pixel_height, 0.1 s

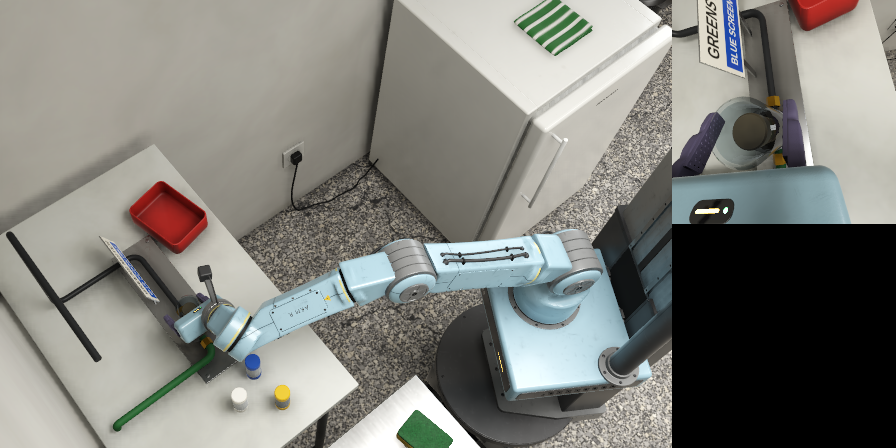R -206 1471 633, -50 61 61, 77 0 64, 67. Base. Camera 1583, 4 87 49, 100 -5 0

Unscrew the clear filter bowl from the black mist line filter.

R199301111500512500460
